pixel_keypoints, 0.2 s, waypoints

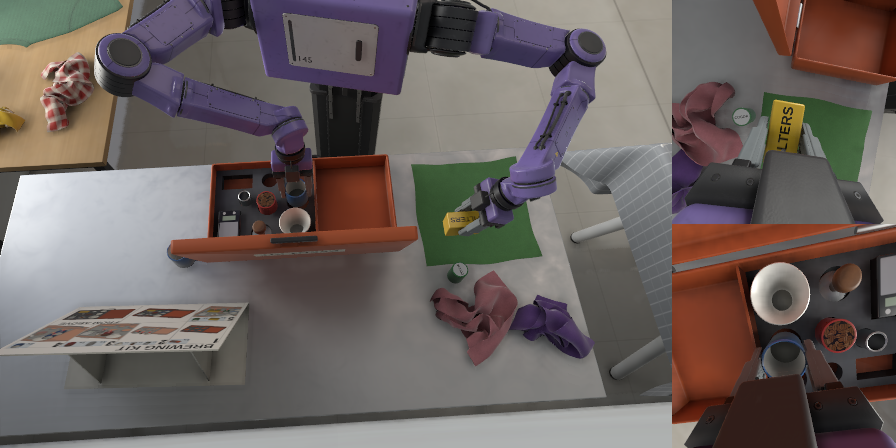R -102 -86 1155, 3 61 79, -100 7 -2, 55. L 297 -7 1044, -40 39 83, -6 -91 41, 44. Base. Camera 1111, -1 -40 -92

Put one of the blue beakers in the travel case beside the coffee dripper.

R455399505473449505447451505 L663460500624478499629511501 B500500500
